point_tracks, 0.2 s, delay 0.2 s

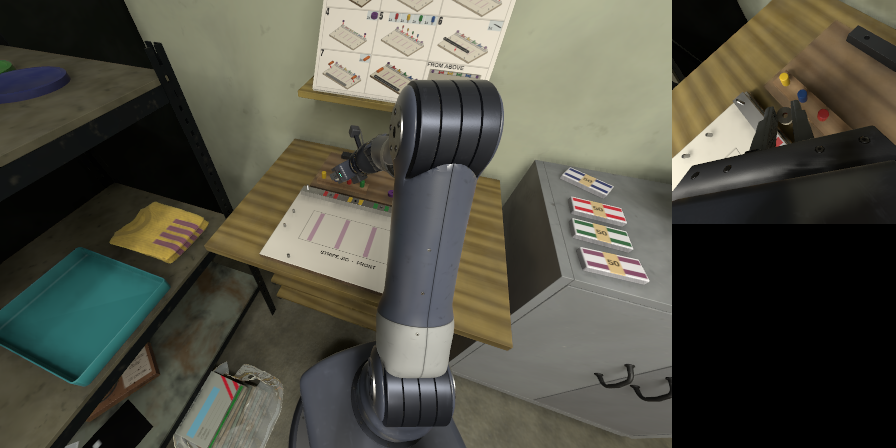R 4 -154 807, -46 6 88, 75 -50 43, 21. Base. Camera 601, 0 -65 -76
0: (357.4, 163.2, 0.701)
1: (331.4, 176.1, 0.798)
2: (341.3, 170.6, 0.816)
base: (0.000, 0.000, 0.000)

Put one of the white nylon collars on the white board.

0: (328.6, 164.8, 0.702)
1: (306.8, 177.8, 0.799)
2: (311.5, 174.7, 0.808)
